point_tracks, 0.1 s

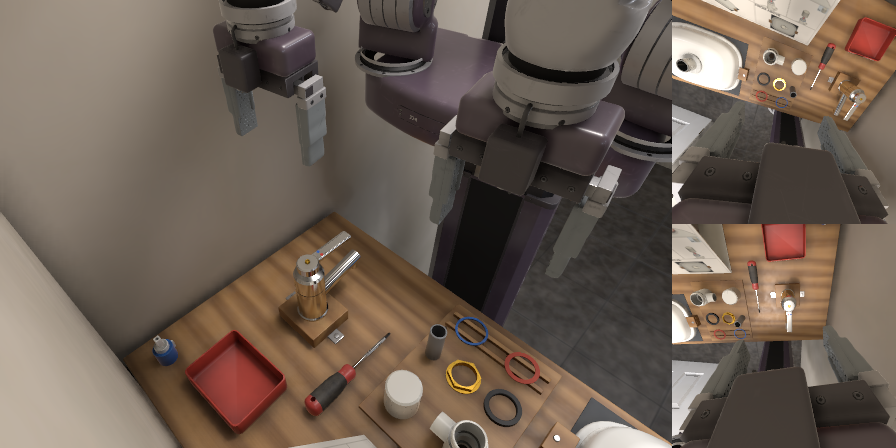R -67 -102 504, 3 70 71, -80 -41 44, 94. L 139 5 373, 3 70 71, -80 -41 44, 94. Base. Camera 725, -3 -70 -71
0: (261.2, 29.2, 0.419)
1: (315.2, 151.5, 0.479)
2: (242.0, 119.6, 0.529)
10: (540.0, 102.7, 0.288)
11: (437.2, 202.4, 0.398)
12: (565.8, 258.2, 0.348)
base: (0.000, 0.000, 0.000)

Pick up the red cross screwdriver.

0: (278.7, 76.0, 0.433)
1: (315.4, 182.3, 0.502)
2: (268.0, 160.2, 0.534)
10: (522.1, 90.3, 0.293)
11: (446.1, 195.2, 0.400)
12: (518.8, 247.1, 0.353)
